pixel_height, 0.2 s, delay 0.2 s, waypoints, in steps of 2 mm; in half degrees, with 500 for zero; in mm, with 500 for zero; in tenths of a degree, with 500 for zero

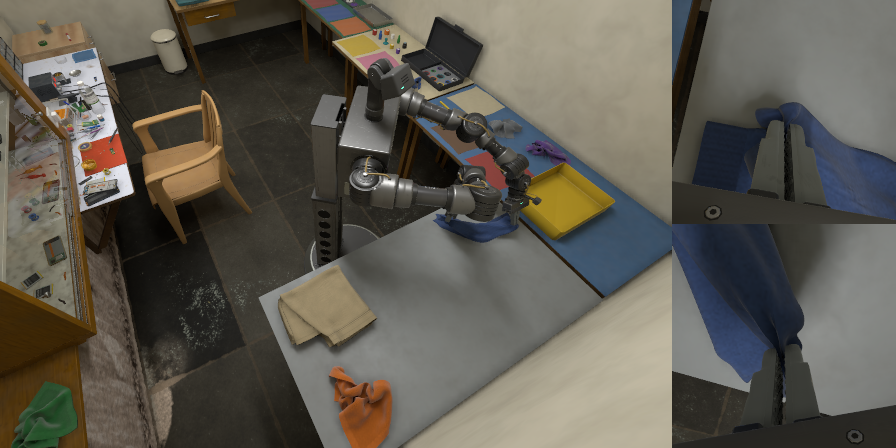R 522 1200 854, -1 100 0, -47 0 -88, 5. L 819 1200 836, 21 89 -40, -88 0 -47, 3. Base. Camera 2038, 1 83 56, 100 -1 0

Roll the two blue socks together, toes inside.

R446218411500500500495 L510220410500499500497 B500500500
